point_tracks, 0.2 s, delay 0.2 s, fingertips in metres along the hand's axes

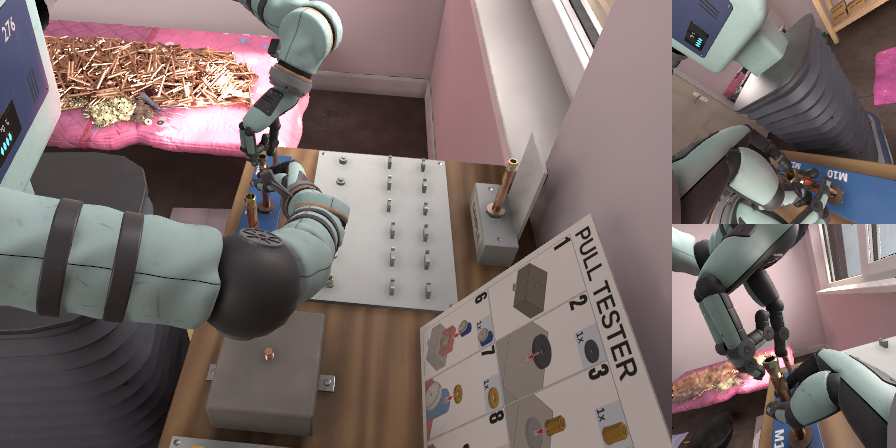R -127 -76 891, -81 0 58, 45 -64 63, 1, tips 12 29 104, 13 50 105, 5 36 62. L -117 -110 849, -4 69 73, 67 -52 53, 11, tips 13 -23 104, 13 -56 106, 5 -37 62. Base. Camera 668, 4 -69 -72
0: (315.6, 173.8, 0.821)
1: (255.4, 181.6, 0.884)
2: (262.2, 174.2, 0.898)
3 thumb: (0.012, 0.029, 0.104)
4 index: (0.013, 0.050, 0.105)
5 middle: (0.005, 0.036, 0.062)
10: (256.1, 88.5, 0.762)
11: (268.5, 149.7, 0.857)
12: (254.0, 158.4, 0.841)
13 thumb: (0.013, -0.023, 0.104)
14 index: (0.013, -0.056, 0.106)
15 middle: (0.005, -0.037, 0.062)
base: (0.000, 0.000, 0.000)

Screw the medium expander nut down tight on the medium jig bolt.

0: (315.7, 173.9, 0.821)
1: (255.5, 181.7, 0.884)
2: (262.2, 174.3, 0.897)
4 index: (0.013, 0.049, 0.105)
5 middle: (0.005, 0.036, 0.063)
10: (256.9, 89.0, 0.762)
11: (261.9, 148.2, 0.860)
12: (261.5, 160.6, 0.839)
